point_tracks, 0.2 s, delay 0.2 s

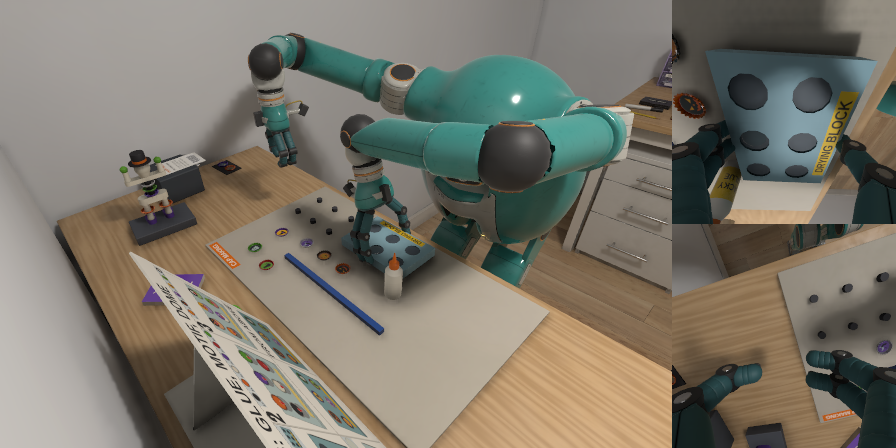R -135 -156 970, 6 80 59, 46 50 -73, 41, tips 0 -30 129, 12 29 131, -12 29 131. L 105 39 825, 26 89 37, 75 -43 50, 106, tips 0 63 146, 12 -60 147, -12 -60 147. Base. Camera 557, -5 -81 -59
0: (273.0, 113.0, 0.899)
1: (276.1, 155.4, 0.993)
2: (284.9, 164.9, 0.948)
3: (0.000, -0.030, 0.129)
4: (0.012, 0.029, 0.131)
5: (-0.012, 0.029, 0.131)
10: (372.1, 188.8, 0.781)
11: (404.7, 228.5, 0.857)
12: (363.3, 255.4, 0.794)
13: (0.000, 0.063, 0.146)
14: (0.012, -0.060, 0.147)
15: (-0.012, -0.060, 0.147)
base: (0.000, 0.000, 0.000)

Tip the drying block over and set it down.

0: (273.2, 113.0, 0.900)
1: (276.2, 155.4, 0.993)
2: (285.1, 165.0, 0.948)
10: (371.8, 190.7, 0.783)
11: (401.9, 231.6, 0.856)
12: (365.5, 255.3, 0.800)
13: (0.000, 0.034, 0.148)
14: (0.012, -0.037, 0.148)
15: (-0.012, -0.036, 0.148)
